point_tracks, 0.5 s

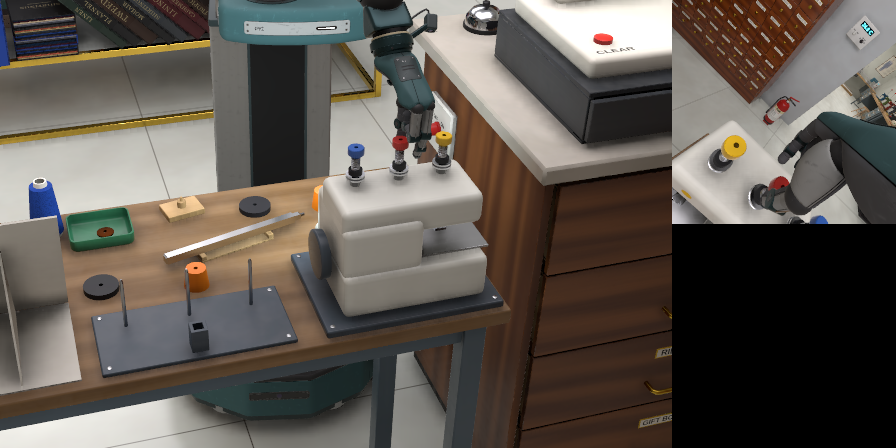R 116 -125 1658, -3 83 56, 35 53 -77, 25, tips 12 16 125, 15 69 125, 7 43 71. Camera 1090, 2 -83 -56
0: (415.9, 70.7, 1.591)
1: (404.8, 134.8, 1.676)
2: (416.6, 148.7, 1.641)
3: (0.012, 0.016, 0.125)
4: (0.015, 0.069, 0.125)
5: (0.007, 0.043, 0.071)

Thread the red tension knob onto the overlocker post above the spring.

0: (406.3, 62.9, 1.611)
1: (397.0, 127.9, 1.692)
2: (406.1, 139.0, 1.664)
3: (0.015, 0.025, 0.124)
5: (0.007, 0.044, 0.074)
